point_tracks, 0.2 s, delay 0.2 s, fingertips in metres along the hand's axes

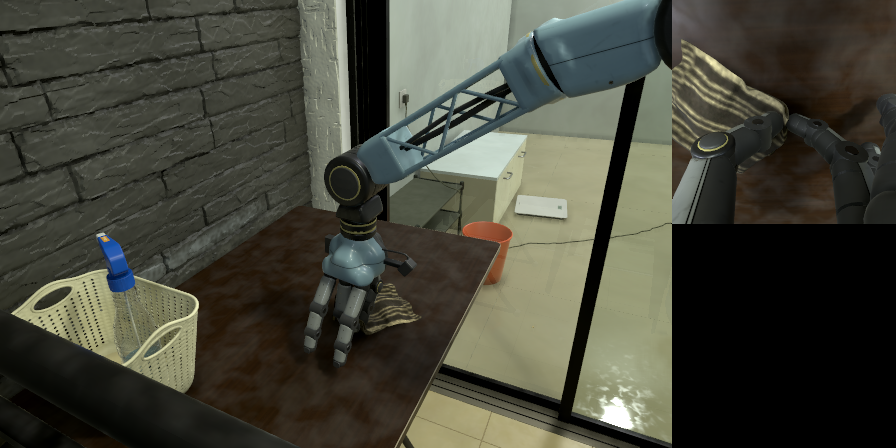R 40 170 874, 2 89 45, -57 38 -73, 2, tips 0 -13 176, 30 103 172, 0 12 178, -30 103 172. Camera 1299, -5 -90 -43
0: (357.2, 260.4, 0.820)
1: (360.2, 314.0, 0.882)
2: (353.8, 320.3, 0.866)
3 thumb: (0.000, -0.013, 0.176)
4 index: (0.030, 0.103, 0.172)
5 middle: (0.000, 0.012, 0.178)
6 ring: (-0.030, 0.103, 0.172)

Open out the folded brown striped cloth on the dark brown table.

0: (357.2, 260.3, 0.820)
1: (364.9, 309.3, 0.894)
2: (348.7, 325.2, 0.854)
3 thumb: (0.000, -0.031, 0.176)
4 index: (0.030, 0.125, 0.157)
5 middle: (0.000, 0.028, 0.178)
6 ring: (-0.030, 0.124, 0.157)
